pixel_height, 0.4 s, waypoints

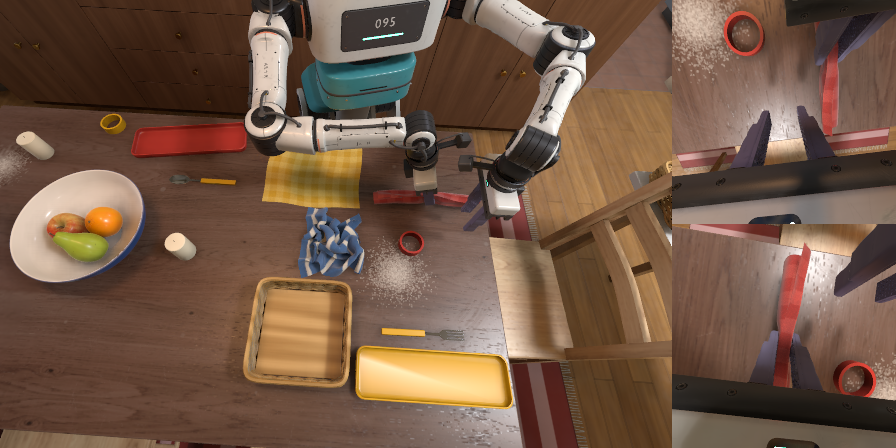R 261 714 420, 35 94 -2, -6 0 -100, 18. L 333 669 335, 0 100 0, 6 0 100, 40. Base. Camera 754, 2 90 43, 100 -2 0

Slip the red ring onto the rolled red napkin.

R424182082500500492494 L463224091500500500523
